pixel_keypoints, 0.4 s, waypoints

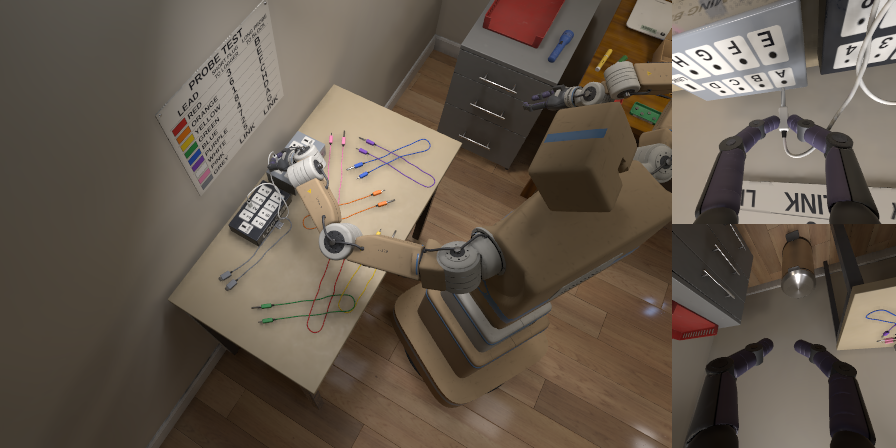R 619 -389 1531, -41 -16 90, -79 56 -26, 24, tips 0 -21 146, 0 20 147. L -185 -204 1501, -49 -15 86, -69 67 -28, 6, tips 0 12 146, 0 -12 146. Base. Camera 1389, -2 -43 -90

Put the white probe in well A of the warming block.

R724312500698310501687322499i500500500 L456405507438405507442400505t500489495i500516493
